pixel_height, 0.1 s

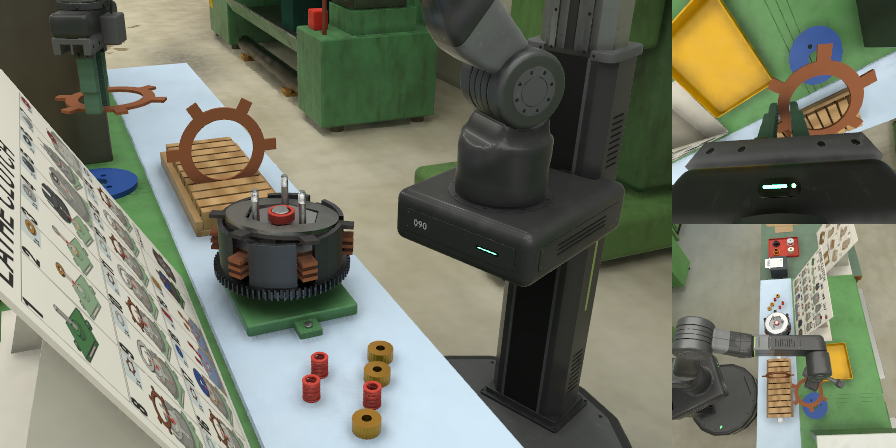R -312 274 942, 0 100 0, 6 0 100, 17. Base. Camera 429, 0 43 90, 100 0 0

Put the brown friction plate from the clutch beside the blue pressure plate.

R084136100500500500484 B500500500
